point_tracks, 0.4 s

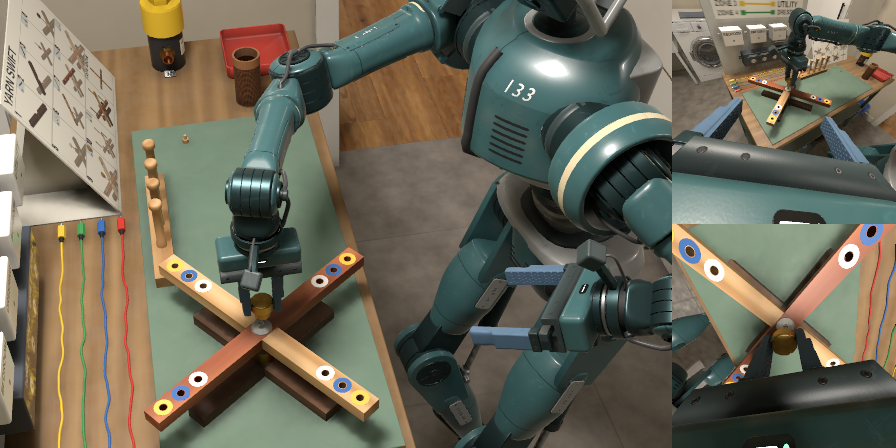R -105 113 1444, 0 74 68, -98 13 -15, 32. L 193 95 1196, -84 2 54, 45 -52 72, 110. Base. Camera 1221, 0 -73 -69
0: (256.7, 241.5, 1.363)
1: (279.1, 299.9, 1.448)
2: (242.6, 305.2, 1.440)
10: (598.9, 306.0, 1.131)
11: (516.8, 273.0, 1.243)
12: (479.7, 337.4, 1.149)
base: (0.000, 0.000, 0.000)

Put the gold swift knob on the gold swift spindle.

0: (255.6, 248.5, 1.371)
1: (266.7, 308.5, 1.453)
2: (252.9, 310.6, 1.450)
